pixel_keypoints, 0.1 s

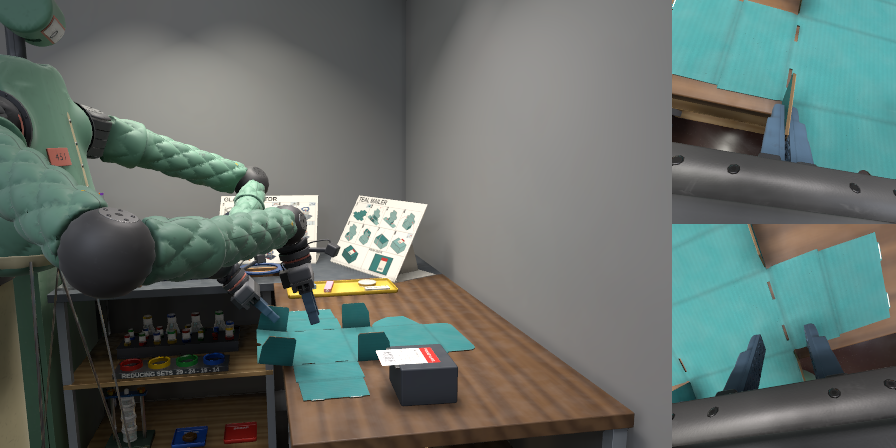R -49 200 1211, 28 95 16, 5 16 -99, 43. L -162 241 1431, 68 70 22, 15 16 -98, 2. Base. Camera 503, -2 -99 -15

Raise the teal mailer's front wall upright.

R461557500 L414580500441634503440632497 B500500500
